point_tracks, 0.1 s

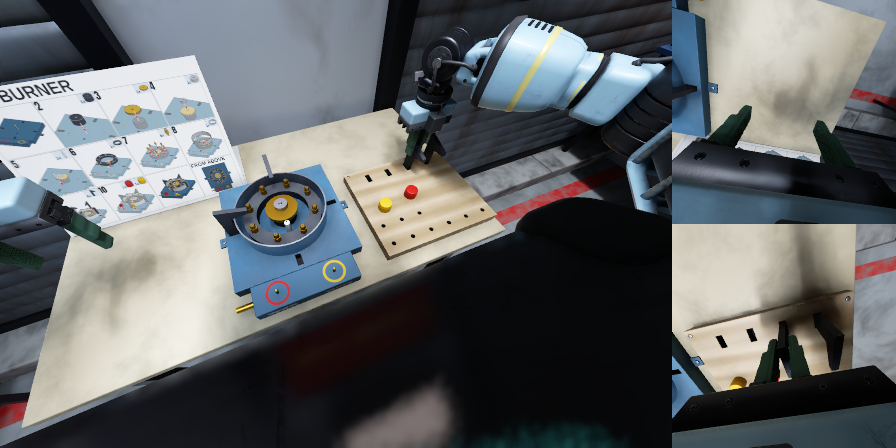R 201 -195 580, 0 54 84, 93 -31 20, 14. L -415 41 347, 0 53 85, -93 31 -19, 87. Base. Head -22 58. Camera 452, 0 -53 -85
0: (429.1, 101.7, 0.479)
1: (406.9, 149.3, 0.577)
2: (418.4, 146.1, 0.584)
10: (-44.2, 201.9, 0.245)
11: (25.9, 261.3, 0.337)
12: (106.0, 238.1, 0.357)
base: (0.000, 0.000, 0.000)
head: (-0.384, 1.011)

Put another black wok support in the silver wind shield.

0: (429.2, 101.6, 0.479)
1: (409.4, 148.6, 0.578)
2: (416.0, 146.7, 0.582)
10: (-43.7, 202.1, 0.246)
11: (26.1, 261.4, 0.337)
12: (106.2, 238.2, 0.357)
head: (-0.382, 1.011)
